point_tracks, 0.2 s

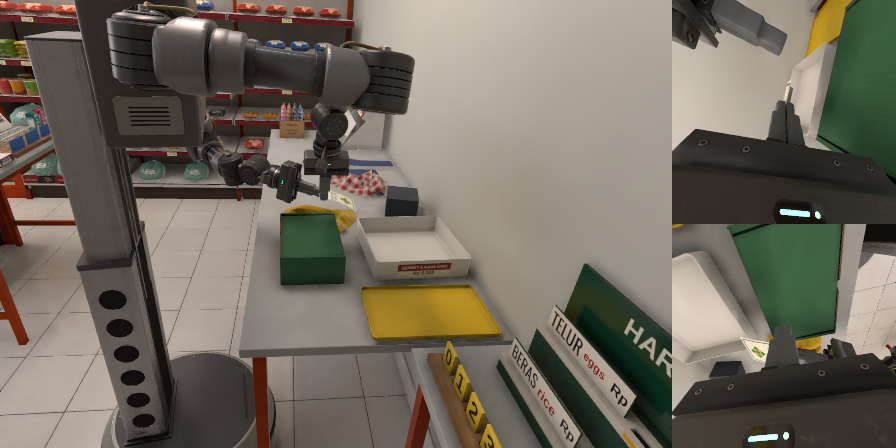R -32 -77 1066, -8 79 61, -99 0 -12, 0. L -47 -91 1149, 92 33 -20, -21 87 45, 0. Base. Camera 635, 5 -88 -47
0: (325.8, 153.4, 0.993)
1: (326.8, 193.9, 1.067)
2: (319.3, 193.9, 1.065)
10: (280.7, 178.2, 1.172)
11: (317.7, 194.3, 1.153)
12: (319.1, 187.9, 1.144)
base: (0.000, 0.000, 0.000)

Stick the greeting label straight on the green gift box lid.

0: (325.7, 153.4, 0.992)
1: (326.7, 193.9, 1.067)
2: (319.1, 193.8, 1.065)
10: (264.5, 187.4, 1.128)
11: (303.2, 203.7, 1.111)
12: (304.5, 197.2, 1.102)
